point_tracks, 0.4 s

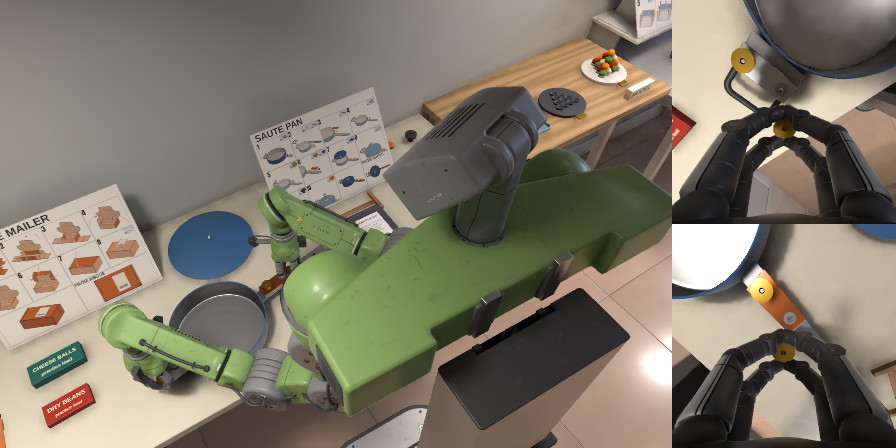R -122 120 1367, 4 64 77, -1 -77 64, 0, tips 19 -3 146, 18 3 146, -18 3 146, -18 -3 146. L -402 355 1189, 3 64 77, 99 11 -13, 0, tips 19 3 146, 18 -3 145, -18 -3 145, -18 3 145. Base. Camera 2041, -3 -64 -77
0: (283.8, 240.7, 1.275)
1: (288.7, 271.5, 1.361)
2: (289.0, 265.3, 1.374)
3: (0.019, -0.003, 0.146)
4: (0.018, 0.003, 0.146)
5: (-0.018, 0.003, 0.146)
6: (-0.018, -0.003, 0.146)
10: (144.1, 354.0, 1.097)
11: (164.8, 377.7, 1.187)
12: (156.6, 376.5, 1.190)
13: (0.019, 0.003, 0.146)
14: (0.018, -0.003, 0.145)
15: (-0.018, -0.003, 0.145)
16: (-0.018, 0.003, 0.145)
base: (0.000, 0.000, 0.000)

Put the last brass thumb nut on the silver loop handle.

0: (275.3, 239.8, 1.286)
1: (280.5, 270.6, 1.372)
2: (281.0, 264.4, 1.385)
3: (0.018, 0.001, 0.144)
4: (0.018, -0.005, 0.142)
5: (-0.018, -0.004, 0.143)
6: (-0.018, 0.004, 0.142)
10: (148.4, 342.5, 1.120)
11: (168.4, 366.7, 1.211)
12: (160.4, 365.4, 1.214)
13: (0.018, -0.004, 0.142)
14: (0.018, 0.007, 0.140)
15: (-0.018, 0.008, 0.140)
16: (-0.018, -0.008, 0.140)
